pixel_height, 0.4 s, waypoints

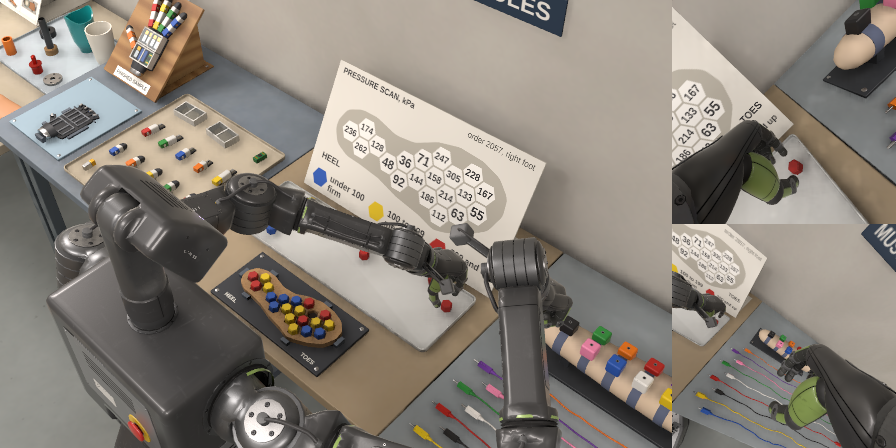R 230 1014 768, -15 98 -11, 70 18 69, 38, tips 15 21 124, 24 73 125, 6 73 125, -10 40 66, -21 39 59. L 169 1327 1089, -1 100 -1, -81 -1 -58, 19, tips 16 -23 124, 15 -71 126, 6 -44 74, -10 -41 66, -21 -39 60. Base. Camera 1373, -3 71 70, 100 4 0

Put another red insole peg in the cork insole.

R517327359500500500499t500500500i500501500m500500500r500500500l500500500 L446296043500500499499t500501500i500500500m500500500r500500500l500500500 B500500500
